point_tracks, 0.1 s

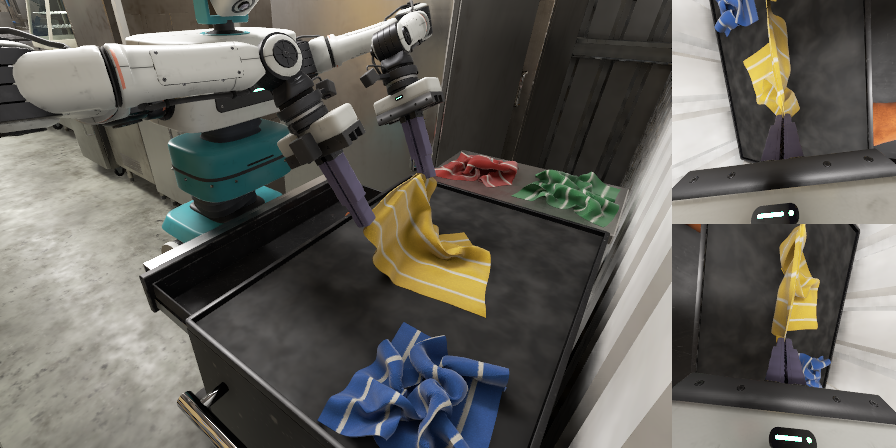R 44 -11 589, 49 81 31, 69 -14 -71, 2. L 180 -102 737, 28 96 7, -68 15 72, 3. Base. Camera 1382, 0 -85 -53
0: (325.0, 149.9, 0.552)
1: (357.8, 217.0, 0.597)
2: (367.9, 214.9, 0.582)
10: (409.3, 112.4, 0.728)
11: (420.7, 172.9, 0.745)
12: (430.5, 170.1, 0.729)
base: (0.000, 0.000, 0.000)

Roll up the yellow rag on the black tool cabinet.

0: (318.6, 158.3, 0.567)
1: (348.0, 223.3, 0.617)
2: (357.1, 222.2, 0.603)
10: (403.0, 119.8, 0.743)
11: (411.8, 179.2, 0.764)
12: (420.2, 177.5, 0.750)
